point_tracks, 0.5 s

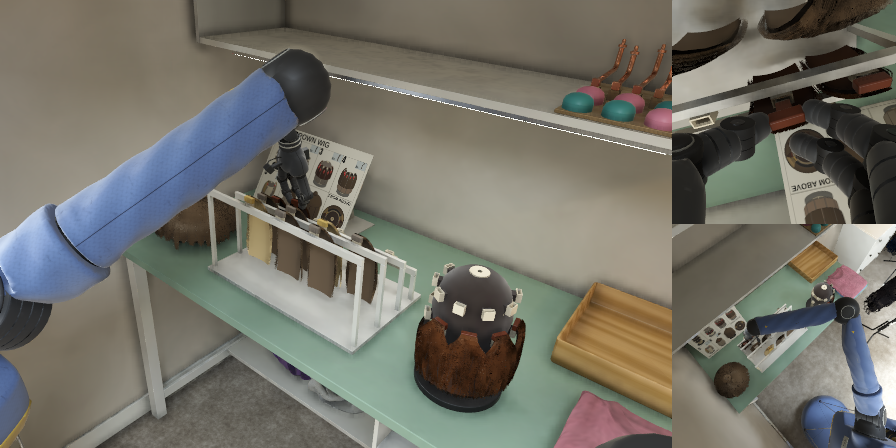R -107 -71 1497, 7 75 66, -54 -52 66, 19, tips 0 -22 176, 15 24 178, -15 16 176. Base. Camera 850, 5 -88 -47
0: (292.1, 163.3, 1.418)
1: (300.8, 201.4, 1.484)
2: (294.1, 194.7, 1.510)
3: (0.000, -0.022, 0.176)
4: (0.015, 0.024, 0.178)
5: (-0.015, 0.016, 0.176)
base: (0.000, 0.000, 0.000)

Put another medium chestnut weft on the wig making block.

0: (305.1, 133.1, 1.369)
1: (314.1, 172.1, 1.441)
2: (308.6, 168.7, 1.456)
3: (0.000, -0.017, 0.174)
4: (0.015, 0.014, 0.175)
